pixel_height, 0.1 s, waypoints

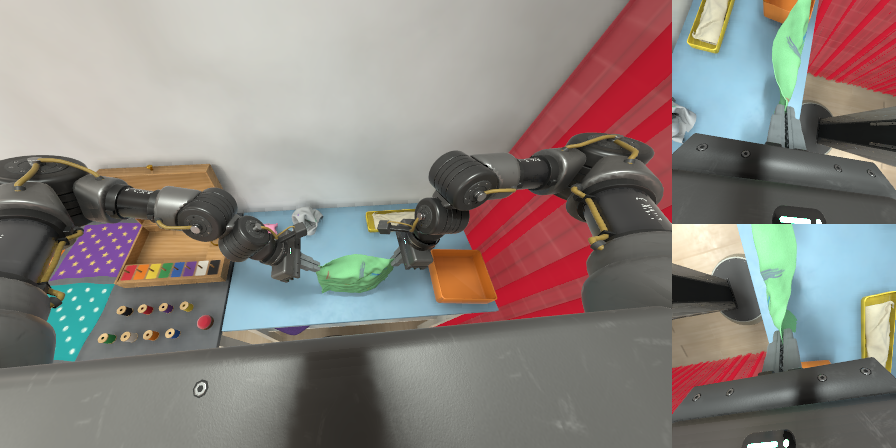R 159 557 244, -20 98 -2, -8 0 100, 2. L -57 558 229, 62 79 4, 7 0 -100, 2. Base. Head -5 57. Camera 838, 0 84 54, 100 0 0

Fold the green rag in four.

R395261272500500502499 L312266270501501501499 B500500500 E501500
